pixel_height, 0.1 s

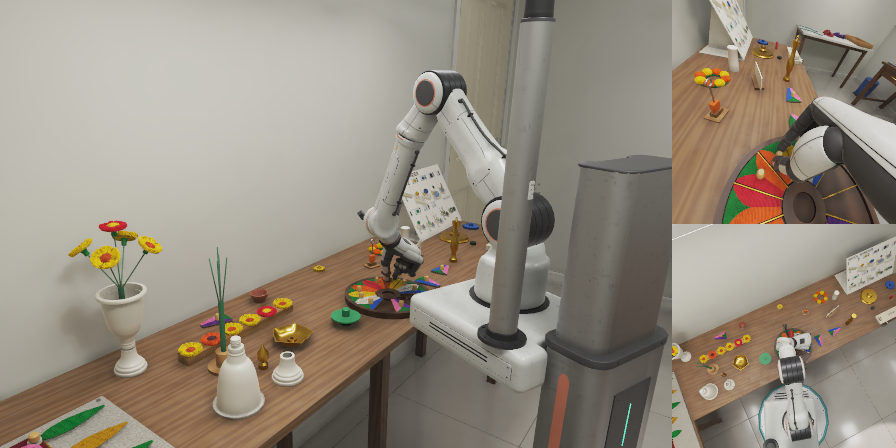R 193 638 1543, -18 94 30, 86 0 51, 2, tips 22 48 177, 23 80 179, 9 63 93, -14 60 83, -31 58 75. Base. Camera 681, 0 29 96, 100 -1 0

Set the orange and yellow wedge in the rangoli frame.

R391276039500500500498t501506499i500494499m500500499r500500500l500500500 B500500500
